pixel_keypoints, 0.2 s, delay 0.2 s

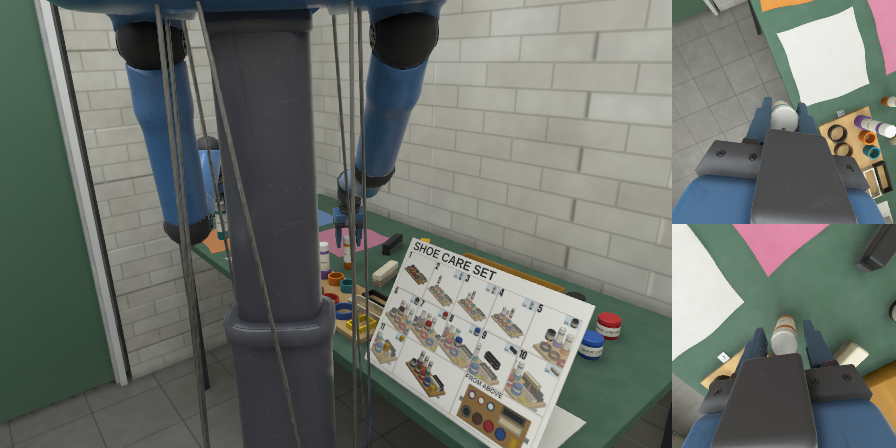R 40 58 1593, -1 83 56, 99 -8 14, 53. L -339 -38 1455, -1 70 72, 100 -5 7, 35. Base. Camera 680, -3 -94 -33

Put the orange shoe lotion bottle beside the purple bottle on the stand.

R512481502506528504516526500 L378433500388479499382479501 B500500500
